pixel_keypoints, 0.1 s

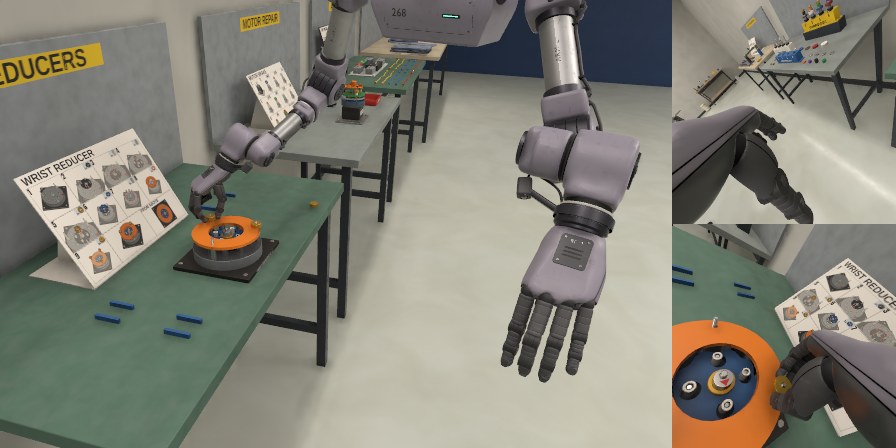R -340 -22 1324, -1 89 46, -90 19 -40, 20, tips 15 29 124, 22 64 125, 5 65 126, -12 42 56, -28 39 52. L 241 136 604, -3 89 46, 57 -36 74, 96, tips 15 12 123, 26 -105 124, 5 -106 125, -16 -106 122, -40 -102 103. Base. Camera 692, 3 -89 -46

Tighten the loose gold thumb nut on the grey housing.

R370425500379486494369487506t501508498i500494499m500495498r500500500l500501499 L715537500
